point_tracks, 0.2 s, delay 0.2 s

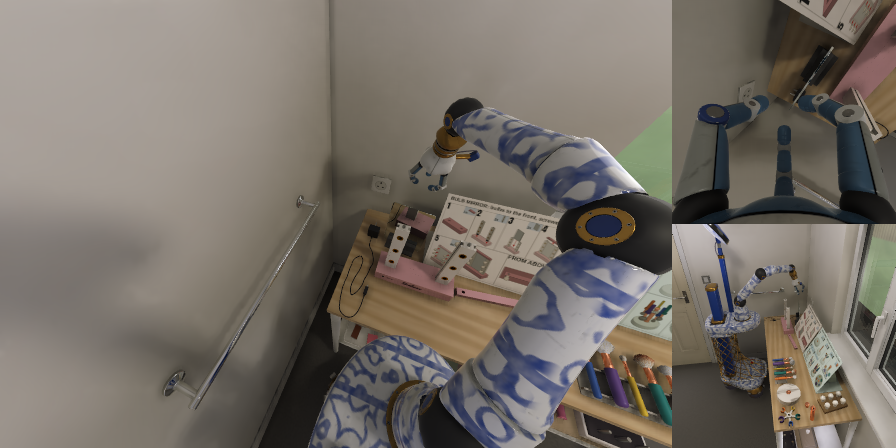R 283 -139 707, 6 34 94, -50 82 -26, 40, tips 0 -28 146, 24 14 147, -24 14 147. Base. Head 22 50. Camera 809, 0 -64 -76
0: (439.0, 155.3, 0.595)
1: (428.4, 171.7, 0.715)
2: (421.0, 186.3, 0.700)
3: (0.000, -0.028, 0.146)
4: (0.024, 0.014, 0.147)
5: (-0.024, 0.014, 0.147)
base: (0.000, 0.000, 0.000)
head: (0.385, 0.871)

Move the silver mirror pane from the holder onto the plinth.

0: (437.7, 157.2, 0.604)
1: (430.7, 176.2, 0.720)
2: (416.7, 186.2, 0.710)
3: (0.000, -0.028, 0.147)
4: (0.025, 0.014, 0.147)
5: (-0.025, 0.014, 0.147)
